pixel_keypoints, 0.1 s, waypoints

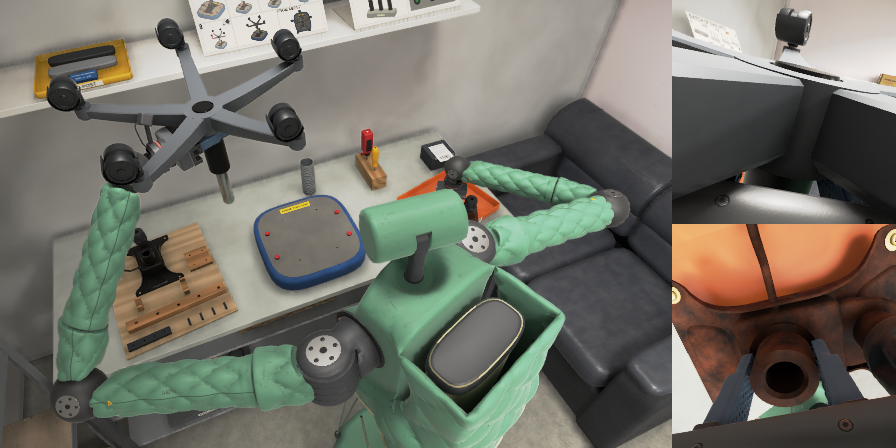R 440 -65 1859, 0 66 75, 99 10 -9, 50. L -264 -217 1039, 76 -53 36, 64 56 -53, 49. Base. Camera 2251, -3 -67 -74

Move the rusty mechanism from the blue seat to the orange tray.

R615445507602477506617479506 L332389496387359498374342494 B500500500
